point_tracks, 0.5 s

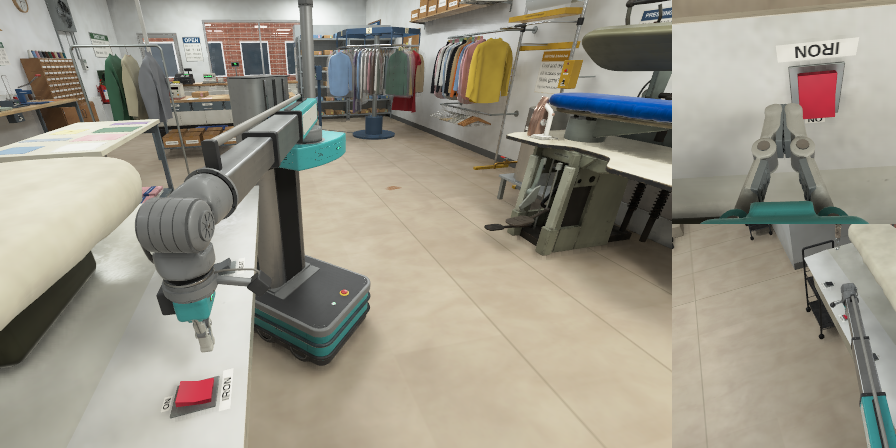R -193 176 487, 2 90 44, 16 44 -89, 0. Camera 1314, -2 -90 -44
0: (188.9, 274.7, 0.433)
1: (207.4, 336.0, 0.495)
2: (204.8, 346.1, 0.478)

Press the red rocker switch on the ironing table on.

0: (177.4, 279.5, 0.424)
1: (197.7, 341.3, 0.486)
2: (194.9, 351.8, 0.468)
